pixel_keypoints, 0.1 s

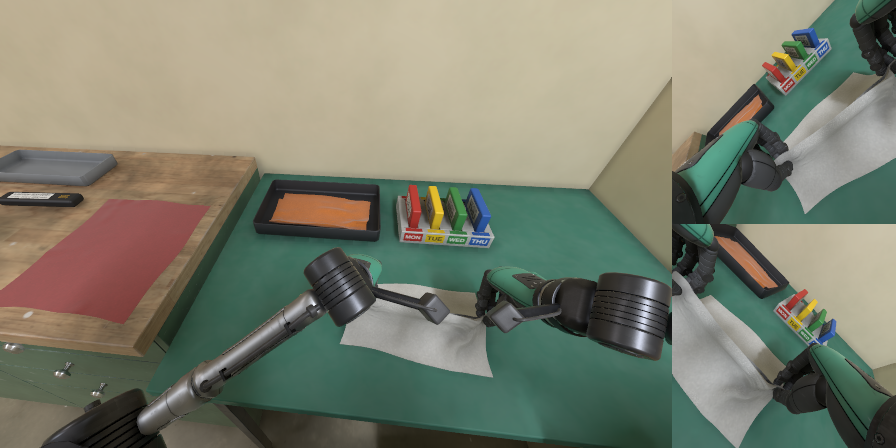R 260 155 474, 1 72 69, -7 -69 72, 0, tips 16 37 125, 22 52 126, 3 51 126, -12 47 122, -27 49 109. L 49 140 493, 1 72 69, -29 66 -69, 1, tips 16 -43 122, 21 -58 125, 4 -58 124, -13 -55 121, -28 -56 110. Base. Head 6 38. Camera 1350, -1 -74 -67

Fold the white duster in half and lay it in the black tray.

R683548458653623468647607469t502520492i498488495m501495498r500500500l499500500 L527527458522601472525591465t501490496i500508497m500502499r500500500l500500500 B500500500 E500499
